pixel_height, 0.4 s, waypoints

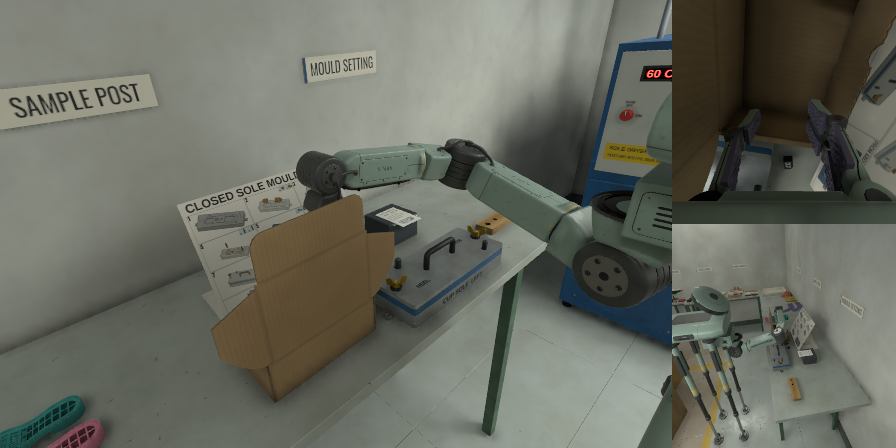R -44 437 600, 0 100 0, -77 0 63, 60. Base. Camera 531, -4 44 90, 100 9 0

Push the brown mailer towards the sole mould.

R338250162 B500500500
